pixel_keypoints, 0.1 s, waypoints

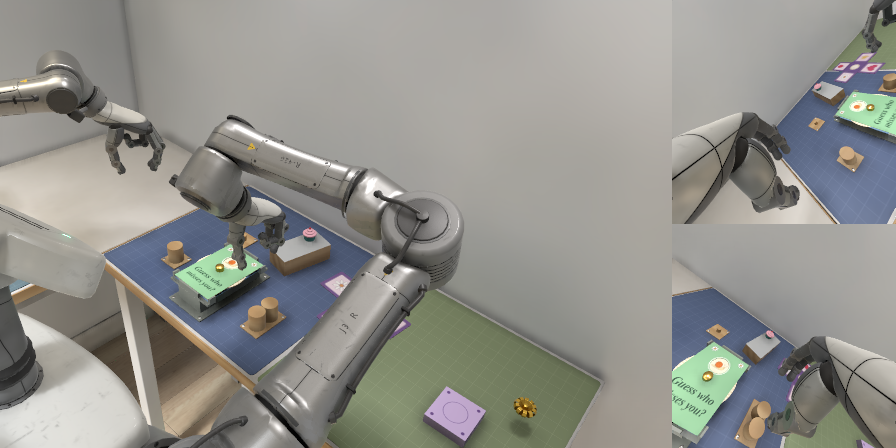R -147 53 1012, -8 81 58, 65 -40 65, 56, tips 13 15 134, 26 87 135, 7 88 135, -10 43 72. L -425 -125 1172, -7 82 57, -87 23 -44, 47, tips 13 -19 134, 26 -82 135, 7 -82 135, -11 -44 71. Base. Camera 1614, 7 -82 -57

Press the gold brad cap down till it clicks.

R430466482413564480446534484t499499500i500501500m500501500r500500500 L294333501285417500319407502t500500500i499500500m500499500r500500500 B501500500
